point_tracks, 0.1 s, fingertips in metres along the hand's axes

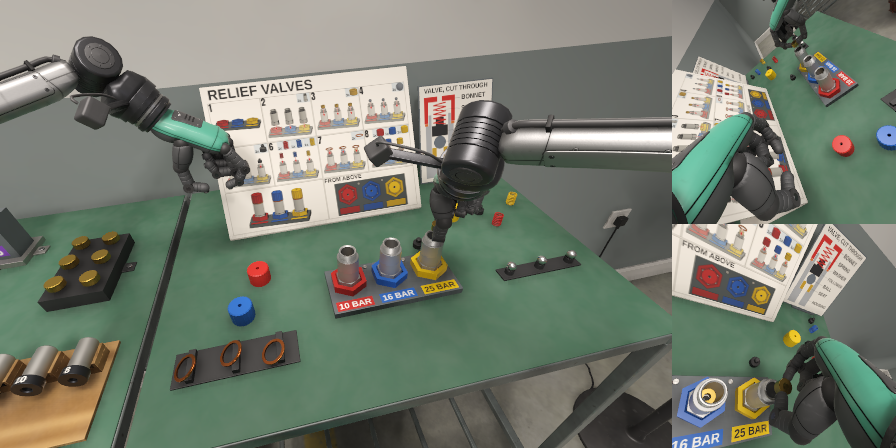R 166 10 516, 5 79 62, 31 -60 74, 7, tips 18 31 106, 18 61 108, 6 45 64, -10 42 58, -22 41 52. L -193 -54 533, 5 78 62, -97 17 -15, 13, tips 17 -27 107, 17 -67 108, 6 -43 74, -10 -41 66, -22 -40 59. Base. Head 18 30. Camera 432, -5 -78 -62
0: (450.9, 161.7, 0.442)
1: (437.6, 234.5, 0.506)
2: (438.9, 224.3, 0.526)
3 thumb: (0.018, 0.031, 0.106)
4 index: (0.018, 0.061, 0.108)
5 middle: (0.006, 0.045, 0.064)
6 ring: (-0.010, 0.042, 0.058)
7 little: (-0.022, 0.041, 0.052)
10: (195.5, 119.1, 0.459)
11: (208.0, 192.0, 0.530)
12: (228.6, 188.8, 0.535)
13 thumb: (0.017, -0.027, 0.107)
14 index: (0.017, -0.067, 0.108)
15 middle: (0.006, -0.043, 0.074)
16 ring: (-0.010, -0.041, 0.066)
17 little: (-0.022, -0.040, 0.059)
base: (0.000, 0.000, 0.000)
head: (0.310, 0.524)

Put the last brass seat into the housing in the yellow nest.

0: (447.4, 161.7, 0.444)
1: (434.6, 232.8, 0.511)
2: (435.6, 225.1, 0.525)
3 thumb: (0.018, 0.033, 0.105)
4 index: (0.019, 0.056, 0.106)
7 little: (-0.021, 0.041, 0.053)
10: (195.7, 119.1, 0.459)
11: (208.3, 192.0, 0.530)
12: (228.8, 188.8, 0.535)
15 middle: (0.006, -0.044, 0.073)
16 ring: (-0.010, -0.041, 0.065)
